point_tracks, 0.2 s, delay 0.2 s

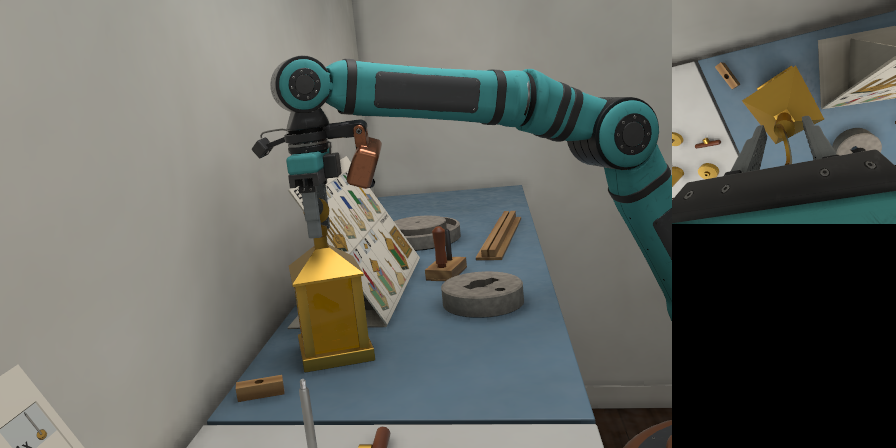R -27 3 1059, 12 97 21, 20 -23 95, 50. Camera 445, -13 -97 -21
0: (308.0, 150.7, 1.034)
1: (313.0, 230.1, 1.025)
2: (322.6, 219.9, 1.092)

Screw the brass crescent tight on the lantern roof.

0: (307.7, 150.8, 1.034)
1: (317.4, 226.8, 1.045)
2: (318.3, 222.8, 1.074)
